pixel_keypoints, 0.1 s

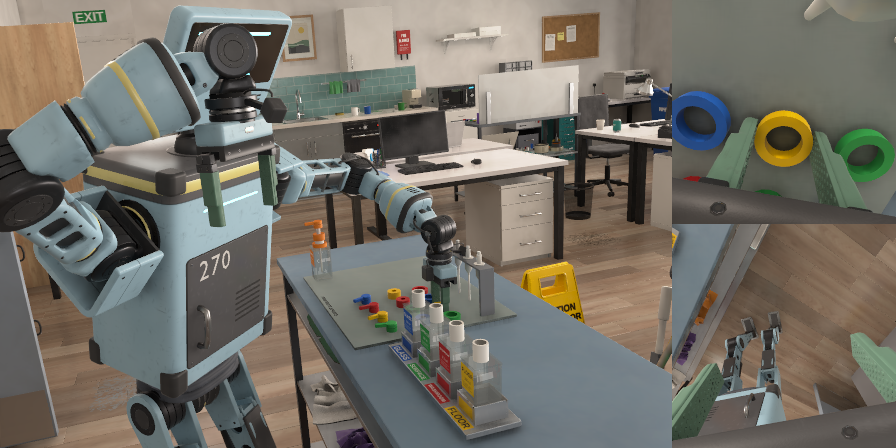R -127 -24 847, 9 96 25, -48 26 -83, 110. L 281 216 1629, 7 96 25, 28 23 -93, 45. Base. Camera 1515, -9 -96 -25

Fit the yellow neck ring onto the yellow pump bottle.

R398344500 L601555500607624503599613497 B500500500
